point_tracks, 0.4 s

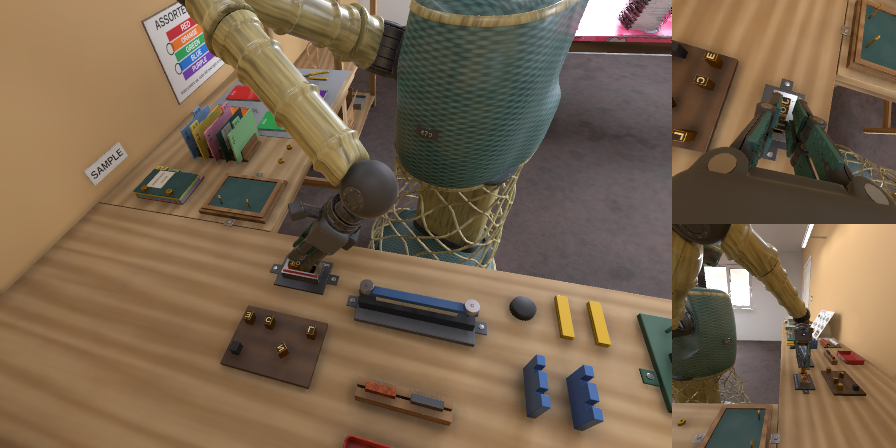R -62 57 672, -48 47 74, 28 -72 64, 17. Camera 612, -8 -67 -74
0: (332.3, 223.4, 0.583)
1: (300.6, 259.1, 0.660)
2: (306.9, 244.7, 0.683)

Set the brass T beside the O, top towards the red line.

0: (328.5, 225.0, 0.589)
1: (298.1, 258.9, 0.668)
2: (303.4, 246.9, 0.688)
